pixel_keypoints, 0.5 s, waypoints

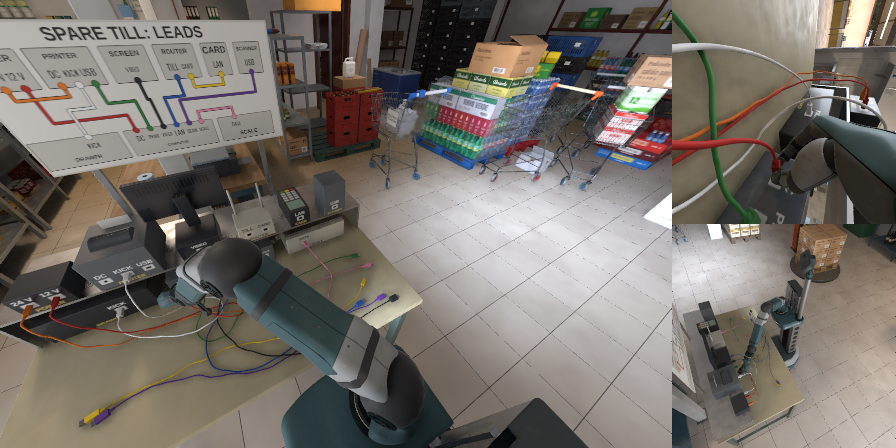R -545 241 797, -23 1 97, -92 33 -22, 0, tips 11 36 124, 17 55 126, 6 38 70. Base. Head -28 42. Camera 766, 0 -74 -67

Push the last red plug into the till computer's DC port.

R330615503352596504343601501t507525490i504475488m500500500 B500500500
